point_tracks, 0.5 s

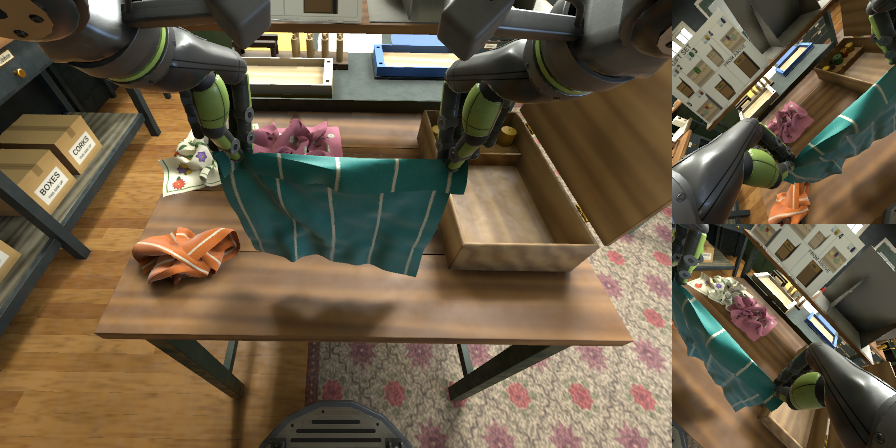R 129 -77 347, -2 61 80, -20 -78 59, 0, tips 16 39 125, 21 52 126, 5 51 126, -12 47 121, -28 49 110. L -111 -86 346, 0 60 80, -22 78 -59, 0, tips 16 -41 123, 23 -53 126, 7 -51 127, -12 -47 122, -28 -49 109. Base. Head 0 52. Camera 521, 1 -61 -79
0: (497.3, 37.8, 0.251)
1: (454.7, 159.8, 0.341)
2: (447.2, 148.2, 0.352)
3: (0.016, 0.039, 0.125)
4: (0.021, 0.052, 0.126)
5: (0.005, 0.051, 0.126)
6: (-0.012, 0.047, 0.121)
7: (-0.028, 0.049, 0.110)
10: (196.8, 27.3, 0.250)
11: (231.6, 151.8, 0.341)
12: (238.9, 140.4, 0.352)
13: (0.016, -0.041, 0.123)
14: (0.023, -0.053, 0.126)
15: (0.007, -0.051, 0.127)
16: (-0.012, -0.047, 0.122)
17: (-0.028, -0.049, 0.109)
base: (0.000, 0.000, 0.000)
head: (-0.001, 0.907)

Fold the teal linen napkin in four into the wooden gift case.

0: (511.0, 27.2, 0.233)
1: (462.9, 159.1, 0.323)
2: (454.6, 147.0, 0.334)
3: (0.019, 0.073, 0.109)
4: (0.019, 0.033, 0.117)
5: (0.005, 0.039, 0.120)
10: (184.6, 17.0, 0.232)
11: (224.0, 151.7, 0.322)
12: (232.0, 139.7, 0.334)
13: (0.018, -0.068, 0.110)
14: (0.019, -0.032, 0.117)
15: (0.005, -0.039, 0.121)
16: (-0.012, -0.048, 0.122)
17: (-0.027, -0.049, 0.109)
